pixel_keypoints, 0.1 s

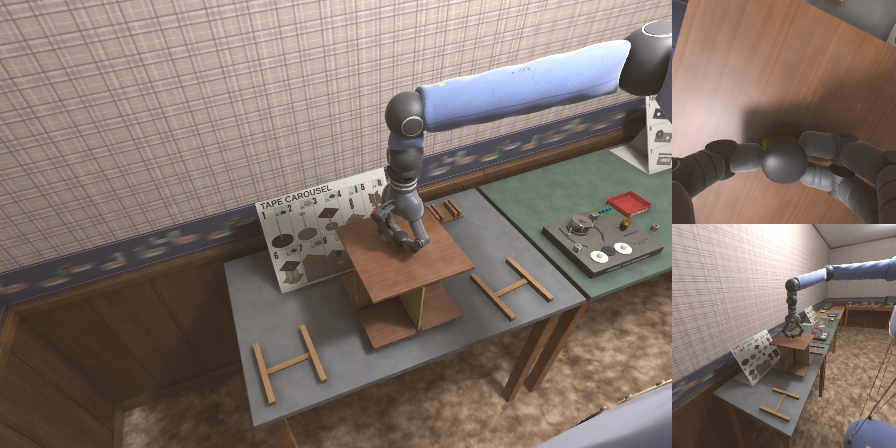R 165 44 1024, 7 73 68, -63 -49 59, 29, tips 0 -28 158, 15 23 160, -15 25 160. Base. Camera 1017, -8 -72 -68

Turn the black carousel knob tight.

R565471501569529503557518499t500499500i500501500m500501500 B500500500
